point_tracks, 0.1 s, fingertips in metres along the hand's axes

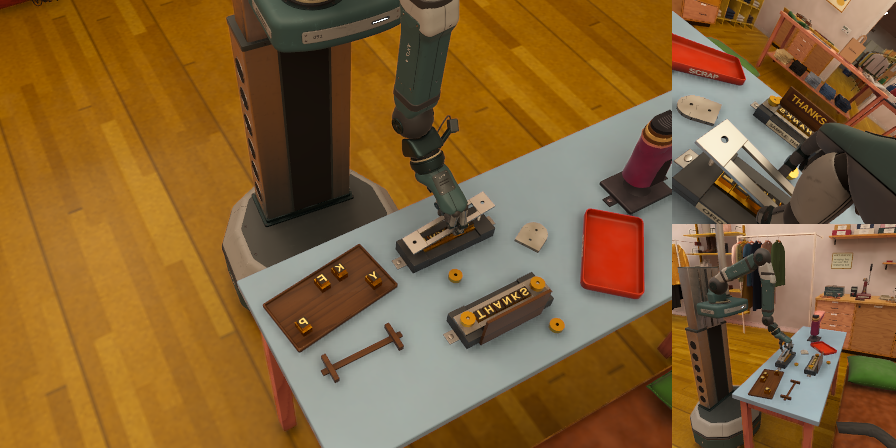R 226 -6 1371, 10 55 83, 46 71 -53, 24, tips 15 19 124, 16 72 125, 6 45 63. Camera 1894, -1 -59 -80
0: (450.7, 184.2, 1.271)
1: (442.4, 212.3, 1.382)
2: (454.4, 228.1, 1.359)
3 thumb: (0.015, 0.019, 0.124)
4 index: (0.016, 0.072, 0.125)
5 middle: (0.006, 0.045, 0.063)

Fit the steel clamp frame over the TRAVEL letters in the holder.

0: (450.4, 185.6, 1.275)
1: (444.2, 216.2, 1.382)
2: (452.1, 226.6, 1.366)
3 thumb: (0.016, 0.033, 0.122)
4 index: (0.017, 0.060, 0.122)
